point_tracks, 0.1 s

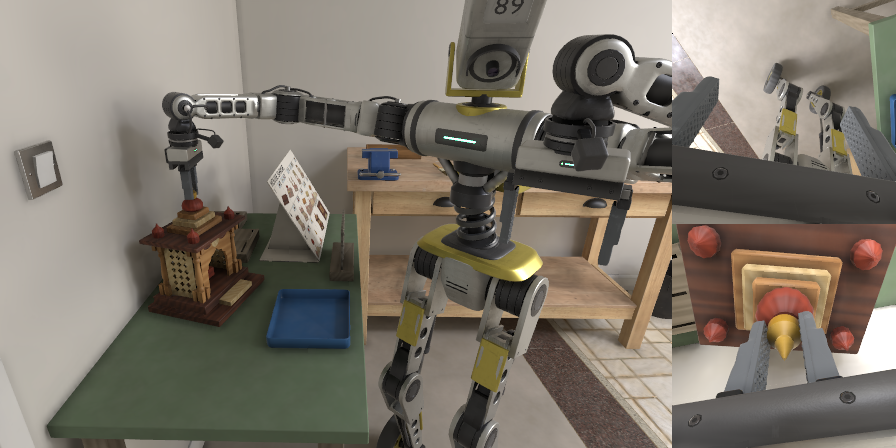R -361 -79 1055, 0 92 39, -1 39 -92, 25. L 273 23 533, 0 92 39, -84 -21 50, 102. Base. Camera 633, 0 -92 -39
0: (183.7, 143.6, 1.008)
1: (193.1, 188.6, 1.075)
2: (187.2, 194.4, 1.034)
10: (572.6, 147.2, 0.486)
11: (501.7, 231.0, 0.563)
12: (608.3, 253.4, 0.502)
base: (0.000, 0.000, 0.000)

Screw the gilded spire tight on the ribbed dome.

0: (183.6, 143.6, 1.008)
1: (193.4, 190.3, 1.063)
2: (187.0, 192.6, 1.047)
10: (572.7, 147.2, 0.486)
11: (501.8, 231.1, 0.563)
12: (608.5, 253.5, 0.502)
